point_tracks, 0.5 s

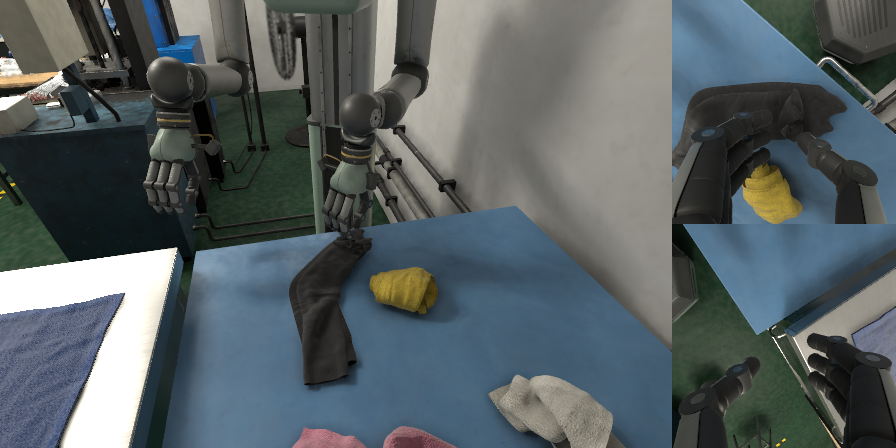R -318 -45 706, -5 96 29, -19 28 -94, 50, tips 0 -35 145, 23 32 146, 0 33 147, -23 33 146. L 30 2 747, -6 88 47, 71 -29 64, 27, tips 0 23 145, 23 -21 147, 0 -21 147, -23 -21 146. Base. Camera 1378, -2 -78 -62
0: (174.9, 141.1, 0.672)
1: (189.8, 197.5, 0.739)
2: (169.0, 204.9, 0.674)
3: (0.000, -0.035, 0.145)
4: (0.023, 0.032, 0.146)
5: (0.000, 0.033, 0.147)
6: (-0.023, 0.033, 0.146)
10: (353.5, 171.7, 0.691)
11: (355.8, 221.0, 0.762)
12: (341.2, 227.4, 0.732)
13: (0.000, 0.023, 0.145)
14: (0.023, -0.021, 0.147)
15: (0.000, -0.021, 0.147)
16: (-0.023, -0.021, 0.146)
base: (0.000, 0.000, 0.000)

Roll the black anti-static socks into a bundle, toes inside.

0: (174.8, 141.2, 0.671)
1: (189.8, 197.6, 0.739)
2: (168.8, 205.0, 0.673)
4: (0.023, 0.033, 0.146)
5: (0.000, 0.033, 0.146)
10: (362.7, 164.4, 0.714)
11: (362.1, 214.8, 0.780)
12: (348.5, 219.6, 0.747)
14: (0.023, -0.021, 0.146)
15: (0.000, -0.022, 0.147)
16: (-0.023, -0.021, 0.147)
